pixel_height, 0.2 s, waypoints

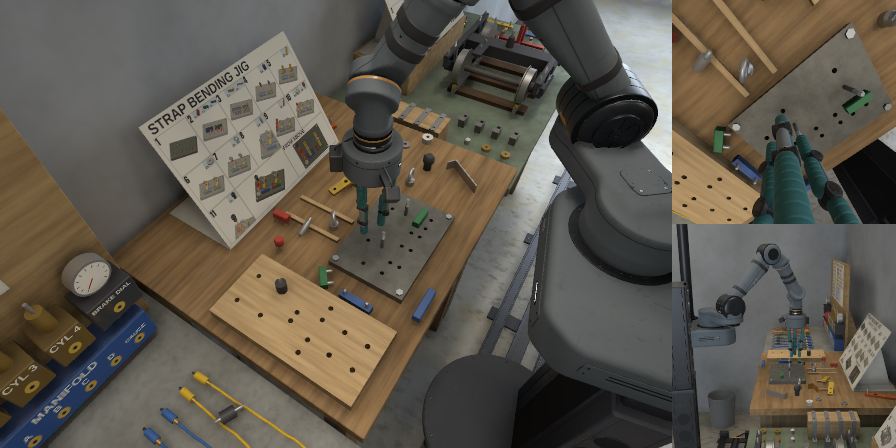R 54 646 538, 2 100 0, 50 -1 87, 30. Base. Camera 741, -1 77 63, 100 2 0

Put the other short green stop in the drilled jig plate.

R345235085500525501499 B500500500
